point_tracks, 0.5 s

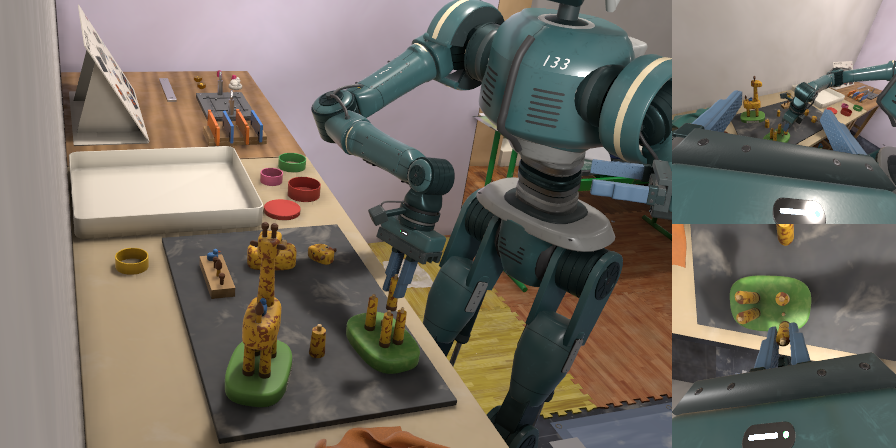R 103 111 1389, -27 91 31, -66 -41 63, 16. L 383 -68 1155, -95 -15 25, 29 -30 91, 110. Base. Camera 845, 9 -88 -46
0: (414.4, 223.8, 1.352)
1: (401.1, 291.3, 1.377)
2: (386.6, 281.9, 1.400)
10: (687.2, 187.7, 1.124)
11: (598.5, 165.3, 1.214)
12: (599.4, 187.9, 1.096)
base: (0.000, 0.000, 0.000)

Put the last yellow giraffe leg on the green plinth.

0: (411.3, 227.4, 1.348)
1: (394.4, 292.9, 1.379)
2: (386.3, 287.6, 1.391)
10: (687.2, 187.7, 1.124)
11: (598.5, 165.2, 1.214)
12: (599.4, 187.8, 1.096)
